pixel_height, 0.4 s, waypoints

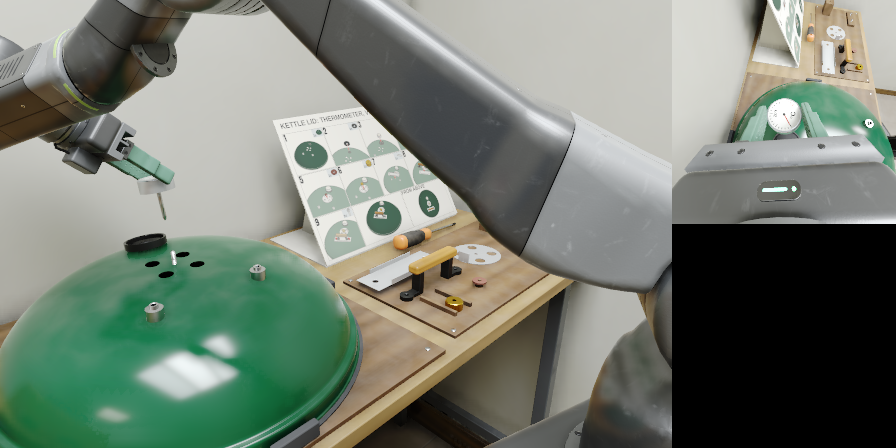R -272 184 693, 54 67 51, 77 -16 -62, 49. Camera 410, -1 36 93, 100 2 0

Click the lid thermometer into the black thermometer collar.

R131189212498499501491
